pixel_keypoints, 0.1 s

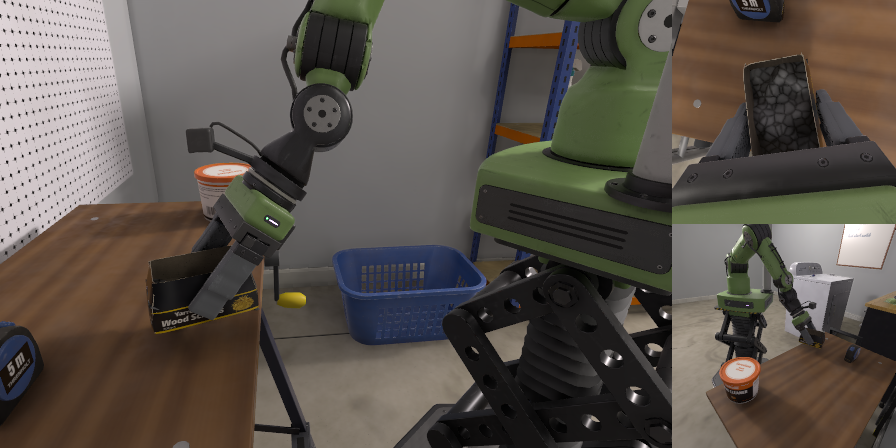R -148 67 440, -59 81 2, -45 -35 82, 70. Camera 294, 2 -92 -38

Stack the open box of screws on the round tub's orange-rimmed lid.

R427415494370575498357525490
